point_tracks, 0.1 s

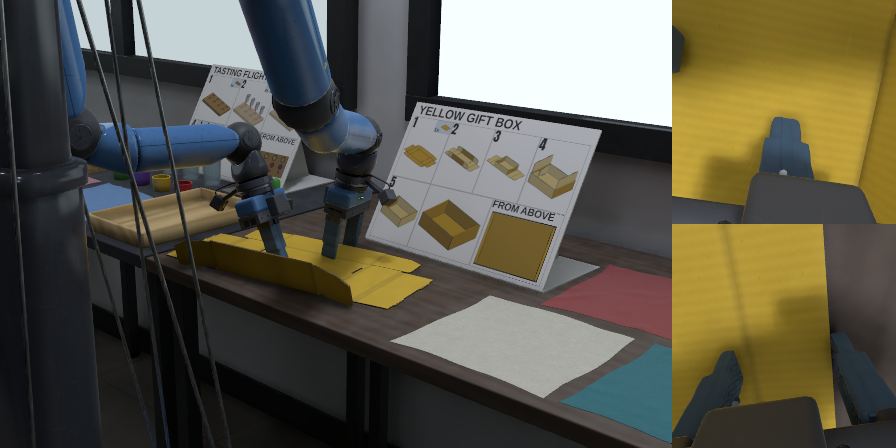R 8 43 1718, -17 93 33, 50 -21 84, 71. L -104 63 1638, 31 95 7, -54 24 -80, 0. Base. Camera 553, 1 -96 -29
0: (350.0, 186.8, 1.678)
1: (327.0, 250.9, 1.680)
2: (350.6, 240.0, 1.757)
10: (257.9, 195.3, 1.630)
11: (275.3, 258.8, 1.630)
12: (281.7, 255.9, 1.646)
base: (0.000, 0.000, 0.000)

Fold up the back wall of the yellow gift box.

0: (354.6, 189.1, 1.673)
1: (326.1, 250.8, 1.680)
2: (350.5, 241.4, 1.753)
10: (258.3, 200.5, 1.632)
11: (275.5, 263.9, 1.633)
12: (282.0, 260.9, 1.649)
